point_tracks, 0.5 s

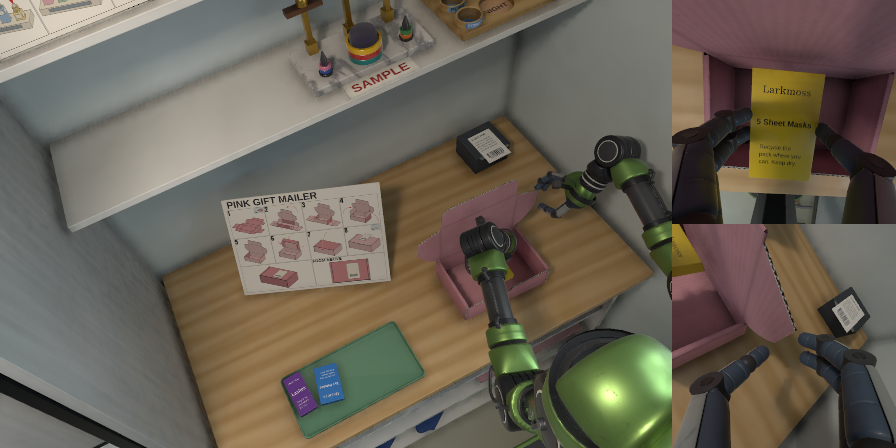R 540 -71 1457, -42 10 90, 2 -99 12, 32, tips 0 -25 145, 12 24 147, -12 24 146. L 392 95 1441, 4 37 93, 91 -40 12, 66, tips 0 42 145, 12 -42 147, -12 -41 146. Base. Camera 1411, -14 -54 -83
0: (580.0, 188.6, 1.349)
1: (542.6, 205.4, 1.454)
2: (542.1, 185.8, 1.460)
3: (0.000, -0.025, 0.145)
4: (0.012, 0.024, 0.147)
5: (-0.012, 0.024, 0.146)
10: (498.2, 244.1, 1.329)
11: (502.0, 253.0, 1.446)
12: (472.7, 266.8, 1.435)
13: (0.000, 0.042, 0.145)
14: (0.012, -0.042, 0.147)
15: (-0.012, -0.041, 0.146)
base: (0.000, 0.000, 0.000)

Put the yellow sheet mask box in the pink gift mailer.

0: (579.7, 188.5, 1.349)
1: (542.3, 205.4, 1.454)
2: (541.8, 185.6, 1.460)
4: (0.012, 0.024, 0.146)
5: (-0.012, 0.023, 0.146)
10: (499.0, 257.7, 1.398)
11: (501.2, 266.7, 1.513)
12: (477.7, 277.6, 1.505)
13: (0.000, 0.024, 0.142)
14: (0.012, -0.028, 0.145)
15: (-0.012, -0.027, 0.145)
